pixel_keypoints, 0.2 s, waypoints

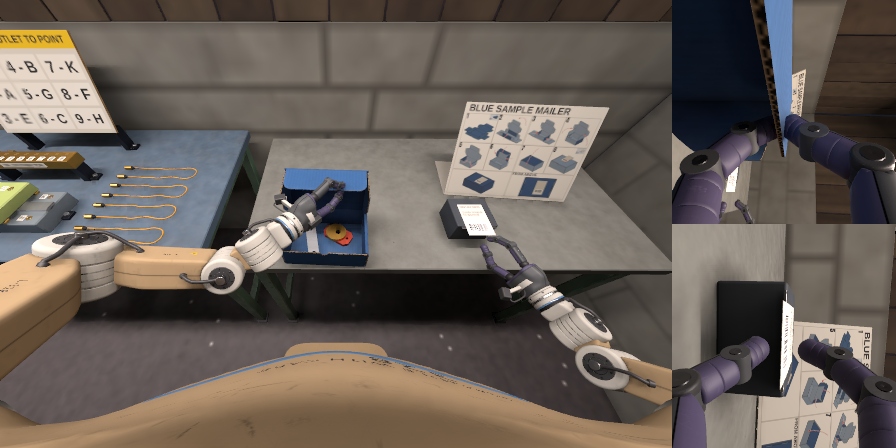R 418 57 611, -34 -68 64, 0 -69 -73, 19, tips 0 -18 146, 0 17 147. L 11 -87 540, 67 -57 48, 0 -64 -77, 0, tips 0 6 144, 0 -7 145. Base. Head 0 54. Camera 1412, 0 -58 -81

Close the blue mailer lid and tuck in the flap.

R690585500646538505655522495t500500500i500500500 L470493592504442551504452564t500474483i500539470 B500500500 E496499
